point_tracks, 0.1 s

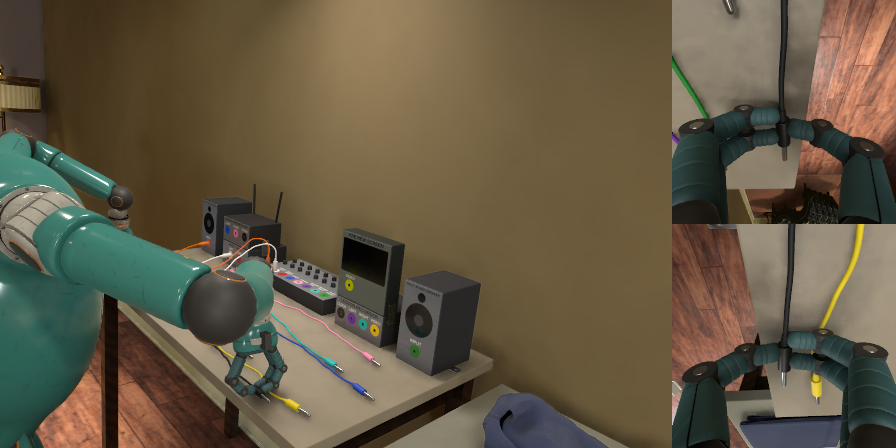R -155 329 978, 0 99 12, 75 -8 65, 5, tips 0 -11 128, 12 11 129, -12 12 130. L -684 143 1559, -21 93 30, -76 4 -65, 6, tips 0 11 129, 12 -11 130, -12 -11 130. Base. Camera 554, 9 -97 -22
0: (254.4, 332.9, 0.964)
1: (249.7, 394.7, 0.970)
2: (260.9, 390.8, 0.986)
3: (0.000, -0.011, 0.128)
4: (0.012, 0.011, 0.129)
5: (-0.012, 0.012, 0.130)
10: (116.6, 233.3, 1.523)
11: (109.4, 269.6, 1.550)
12: (118.0, 268.8, 1.567)
13: (0.000, 0.011, 0.129)
14: (0.012, -0.011, 0.130)
15: (-0.012, -0.011, 0.130)
base: (0.000, 0.000, 0.000)

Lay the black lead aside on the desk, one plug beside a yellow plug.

0: (254.4, 336.0, 0.964)
1: (251.0, 397.3, 0.972)
2: (259.8, 394.2, 0.985)
3: (0.000, 0.004, 0.118)
4: (0.012, -0.002, 0.122)
5: (-0.012, -0.003, 0.122)
10: (116.6, 236.5, 1.525)
11: (110.3, 272.6, 1.554)
12: (117.1, 272.0, 1.567)
13: (0.000, -0.005, 0.117)
14: (0.012, 0.002, 0.122)
15: (-0.012, 0.003, 0.122)
